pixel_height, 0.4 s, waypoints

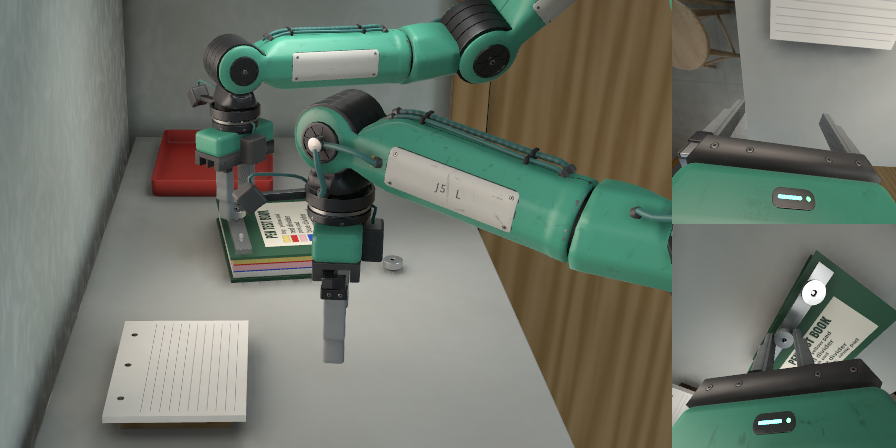R -127 602 1476, 0 100 0, 64 0 77, 27. L 15 547 1031, 0 100 0, 4 0 100, 110. Base. Camera 668, 1 39 92, 100 -3 0

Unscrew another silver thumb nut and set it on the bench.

R235205067500389500496 L335321122500500500500 B500500500
